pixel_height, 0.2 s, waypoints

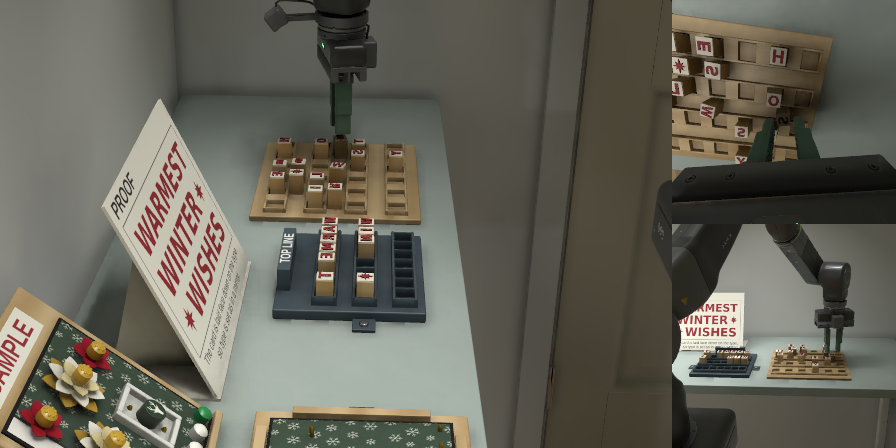R 10 537 1425, 0 100 0, -18 0 98, 23. Base. Camera 597, 0 44 90, 100 -1 0

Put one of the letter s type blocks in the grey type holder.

R339130045 B500500500
